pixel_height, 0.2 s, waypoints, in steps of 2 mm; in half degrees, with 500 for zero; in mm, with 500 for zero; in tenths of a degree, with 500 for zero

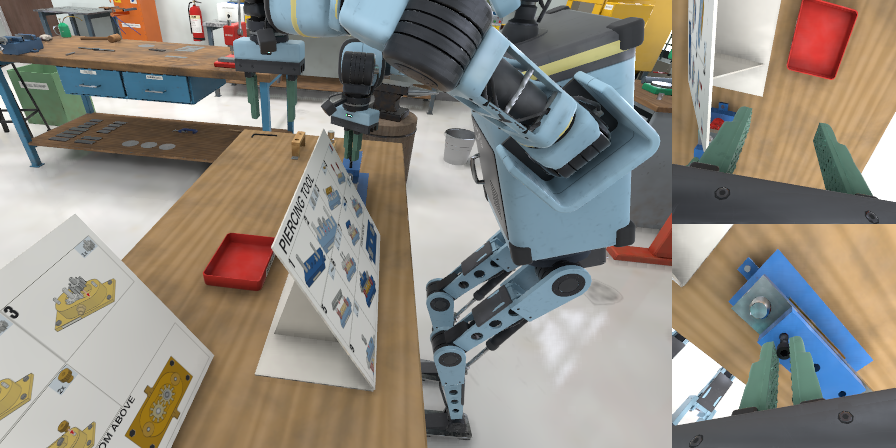R 59 384 891, 0 100 -1, -80 0 60, 12. L -105 219 683, 1 100 0, -99 1 12, 57. Base. Camera 1380, 3 56 83, 100 -5 0

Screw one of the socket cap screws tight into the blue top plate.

R351155495500500500488 B500500500
